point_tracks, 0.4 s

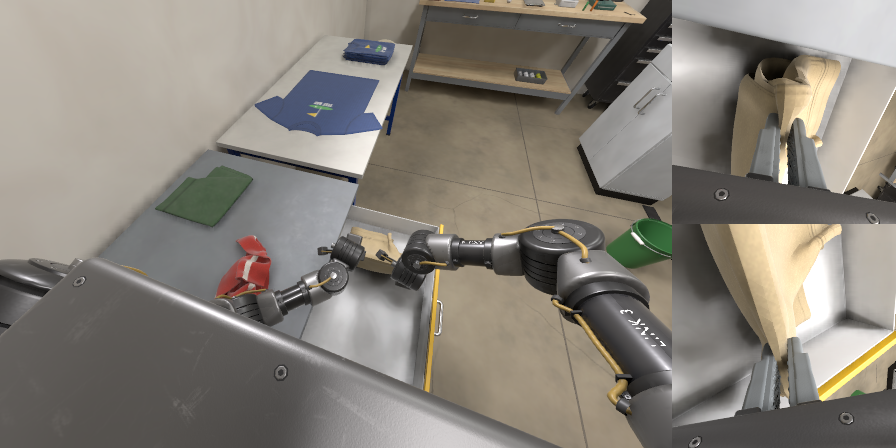R 236 143 805, 25 10 96, 27 -96 3, 8. L 61 96 840, 15 9 99, 27 -96 4, 8. Base. Head 20 54. Camera 1531, 0 -58 -81
0: (406.7, 268.2, 0.690)
1: (404.1, 269.5, 0.805)
2: (406.2, 261.3, 0.806)
10: (349.3, 251.3, 0.722)
11: (353.4, 246.3, 0.841)
12: (351.2, 254.1, 0.839)
base: (0.000, 0.000, 0.000)
head: (0.350, 0.948)

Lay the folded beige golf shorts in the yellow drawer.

0: (401.0, 288.1, 0.690)
1: (399.9, 283.7, 0.806)
2: (401.8, 276.9, 0.806)
10: (344.0, 270.7, 0.722)
11: (349.2, 261.4, 0.840)
12: (347.4, 268.0, 0.841)
head: (0.347, 0.948)
